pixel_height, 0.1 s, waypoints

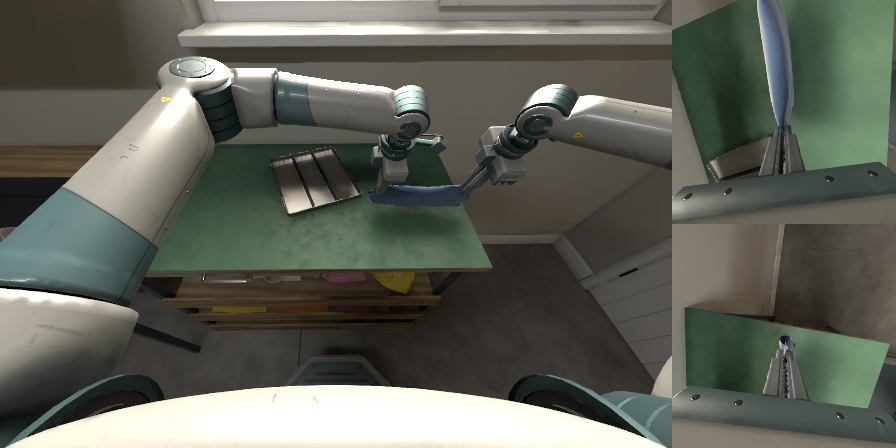R 376 446 475, 0 96 28, 1 28 -96, 4. L 127 447 474, 0 96 28, 1 28 -96, 4. Base. Head 0 52. Camera 552, 0 79 61, 100 0 0

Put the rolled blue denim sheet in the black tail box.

R463195108500500501496 L373196107498501501496 B500500500 E501500
